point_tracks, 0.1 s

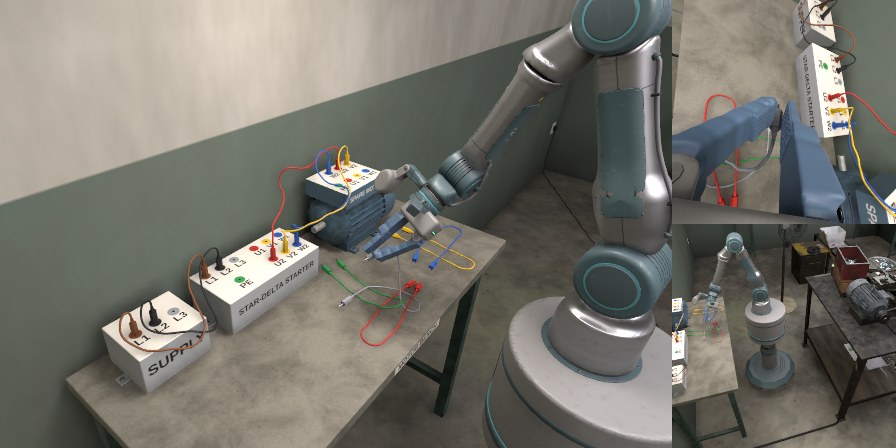R 76 56 979, -75 64 18, -50 -72 48, 11. Base. Camera 731, 4 -86 -52
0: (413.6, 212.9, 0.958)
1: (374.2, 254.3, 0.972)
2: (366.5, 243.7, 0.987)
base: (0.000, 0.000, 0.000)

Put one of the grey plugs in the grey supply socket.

0: (420.9, 197.9, 0.942)
1: (383.3, 241.5, 0.965)
2: (377.2, 234.6, 0.972)
